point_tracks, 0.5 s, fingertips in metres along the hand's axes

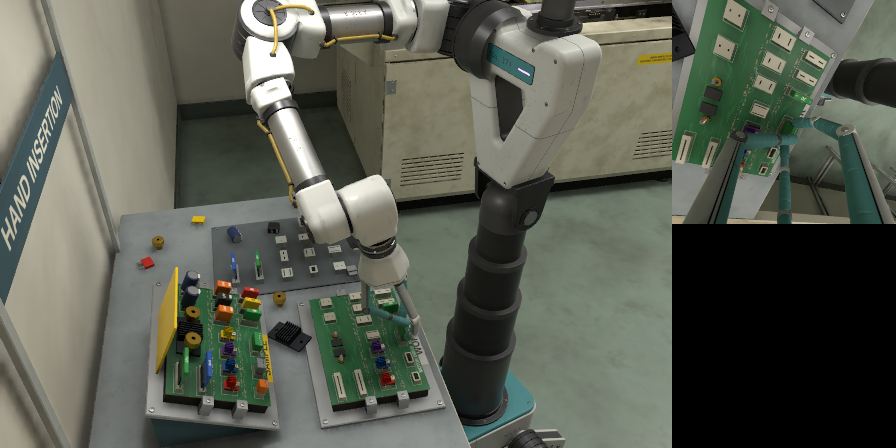R 112 188 1122, 22 74 63, 97 -23 -6, 29, tips 0 18 188, 19 11 200, -19 13 201. Base. Camera 892, -1 -79 -61
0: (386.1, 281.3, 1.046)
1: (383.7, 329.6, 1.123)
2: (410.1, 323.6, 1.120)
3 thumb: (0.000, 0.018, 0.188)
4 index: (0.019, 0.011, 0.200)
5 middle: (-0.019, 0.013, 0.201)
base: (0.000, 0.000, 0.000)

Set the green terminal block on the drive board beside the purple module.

0: (363.0, 291.5, 1.051)
1: (384.2, 332.9, 1.128)
2: (401.1, 325.5, 1.120)
4 index: (0.008, 0.009, 0.198)
5 middle: (-0.008, 0.011, 0.198)
